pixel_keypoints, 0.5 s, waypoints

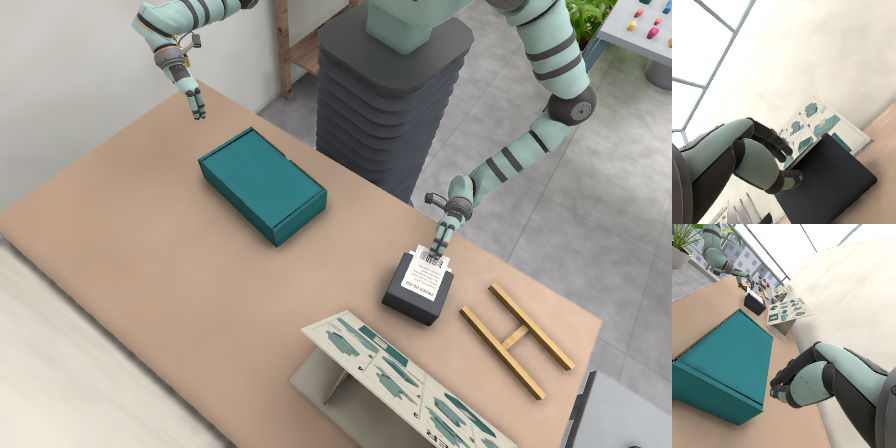R -323 -261 910, 7 69 72, 51 59 -62, 0, tips 12 34 104, 18 42 105, 3 41 105. L 222 66 872, -43 90 1, 18 7 98, 22, tips 13 -22 104, 17 -57 105, 3 -57 105. Base. Camera 1645, 6 -51 -86

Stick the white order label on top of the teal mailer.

R346260500363332500365337500t501504500i500498499m500500500 L619473496595544493597545501t500498500i500503500m500503500 B500500500
